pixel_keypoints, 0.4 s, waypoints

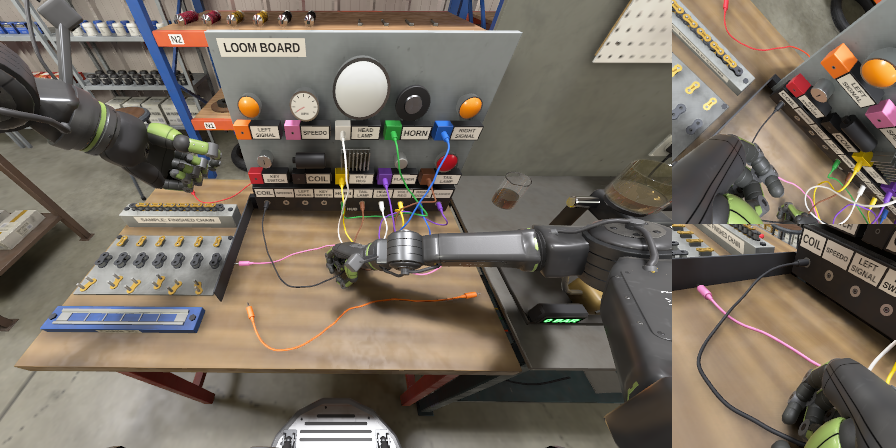R -3 135 616, -34 77 54, -52 -63 57, 6, tips 18 32 106, 18 62 108, 6 43 74, -10 40 66, -22 39 59. L -178 -98 389, 88 14 45, 46 -9 -88, 11, tips 17 -28 106, 18 -65 108, 7 -43 74, -10 -41 66, -21 -39 60. Base. Head 0 47. Camera 540, 0 -68 -73

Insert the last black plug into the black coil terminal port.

R516527501499584504495575497t500505500i501491500m500500500r500500500l500500499 L292373501388401495387412506t500500500i500499500m500500500r500500500l500500500 B500500500 E501500
